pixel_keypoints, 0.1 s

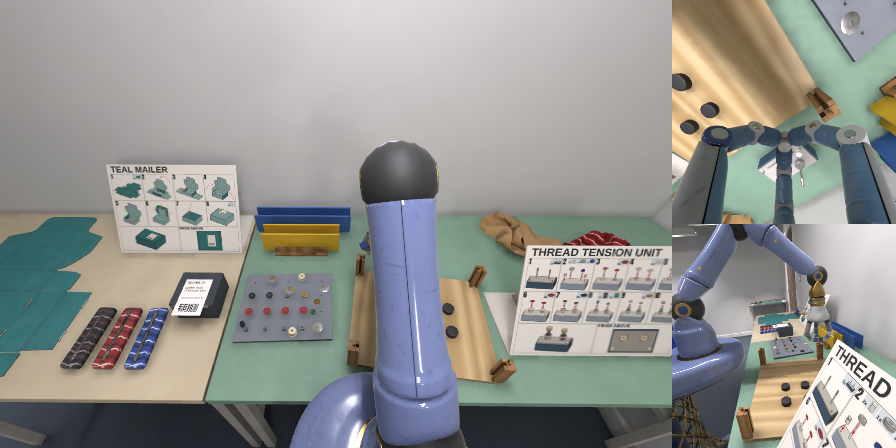R 132 94 855, 0 73 68, -29 -65 70, 9, tips 0 -12 132, 12 7 132, -10 6 132. Base. Camera 789, 0 -72 -69

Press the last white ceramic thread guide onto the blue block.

R566495527561543529558536521t500503498i496497497m504498498
